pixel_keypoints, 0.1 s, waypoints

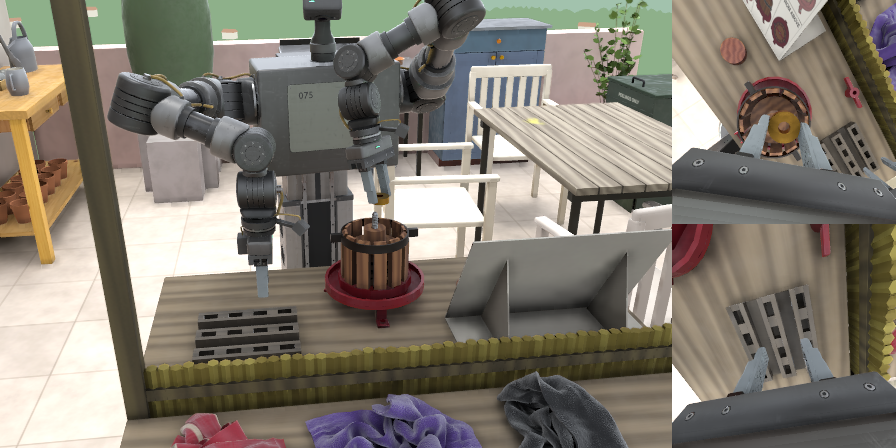R -149 124 1330, 1 91 40, 9 40 -91, 47. L 95 -65 1434, 22 95 24, -62 32 -71, 41. Base. Camera 802, -2 -91 -41

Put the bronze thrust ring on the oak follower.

R423509500 L529379515533462517545452512 B500500500
